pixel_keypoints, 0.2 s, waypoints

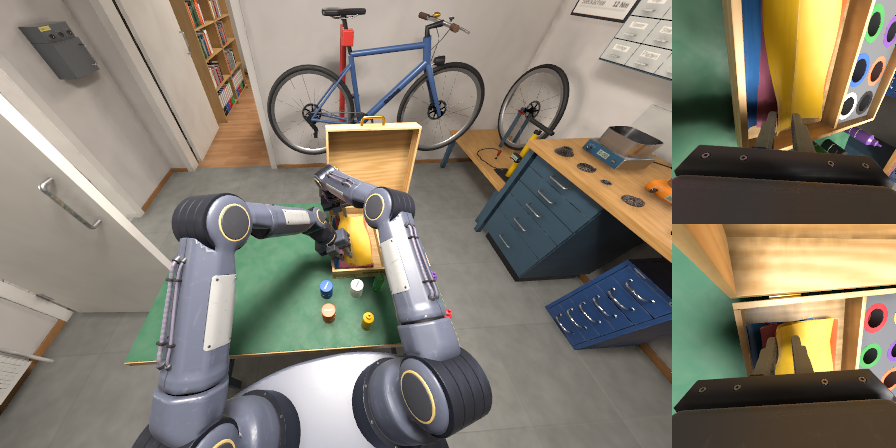R 24 -38 937, 24 53 81, 96 -22 -15, 20. L 36 113 804, 50 55 67, 87 -37 -34, 20. Base. Head -12 48. Camera 1597, 0 -67 -75

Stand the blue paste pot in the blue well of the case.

R496453486499482488508479488 L489515484512539485502544485 B500500500 E501500
